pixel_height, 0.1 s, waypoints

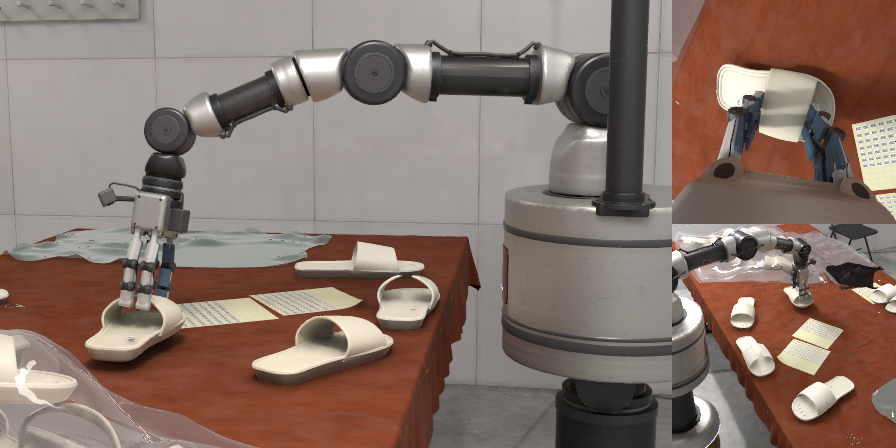R -301 341 1539, -16 98 -15, 19 18 97, 62. Camera 428, 0 15 99, 100 1 0

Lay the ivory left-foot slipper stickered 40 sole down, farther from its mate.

R144306068500500500498
